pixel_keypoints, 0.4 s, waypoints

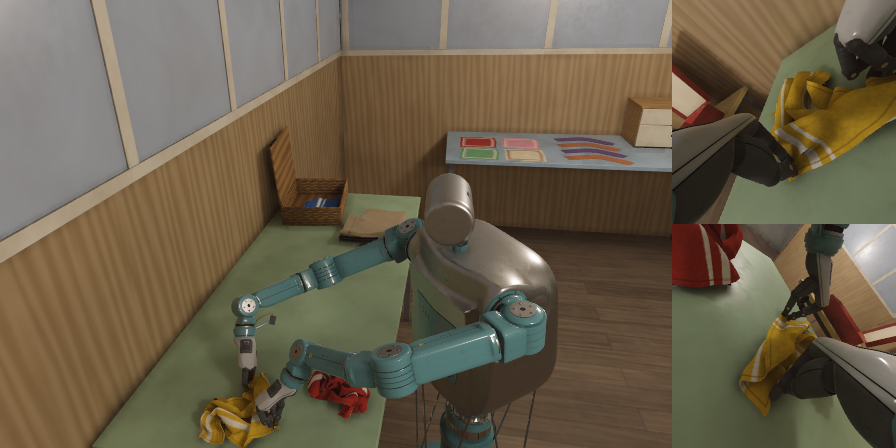R -256 463 1447, -9 91 41, 15 42 -90, 0, tips 6 56 120, 20 33 118, 6 50 69. L -167 522 1303, 3 90 43, 89 -22 39, 0, tips 15 -39 125, 17 -53 126, 6 -45 63. Base. Camera 1040, -3 -90 -43

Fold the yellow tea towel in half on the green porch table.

R412684499412730500412737500t513528484i504482486m500498498 L432741499440790500431796498t505462478i508539475m500500500
